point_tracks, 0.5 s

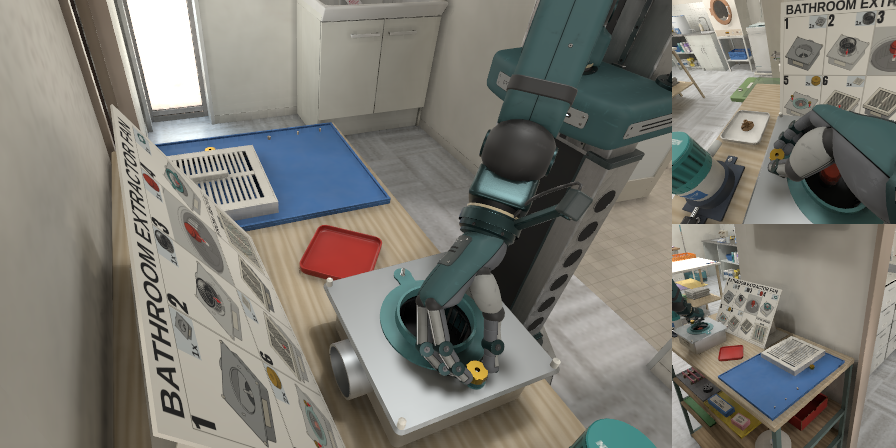R 145 148 453, 25 97 2, -96 25 -11, 17, tips 14 29 125, 22 60 125, 5 62 124. Base. Camera 496, 5 -77 -64
0: (445.0, 253.7, 0.451)
1: (488.7, 359.0, 0.455)
2: (456.2, 369.0, 0.450)
3: (0.014, 0.029, 0.125)
4: (0.022, 0.060, 0.125)
5: (0.005, 0.062, 0.124)
base: (0.000, 0.000, 0.000)

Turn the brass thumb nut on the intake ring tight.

0: (482.6, 277.2, 0.390)
1: (487.5, 353.8, 0.465)
2: (463.0, 384.1, 0.435)
3: (0.015, 0.025, 0.125)
4: (0.022, 0.069, 0.125)
5: (0.004, 0.071, 0.125)
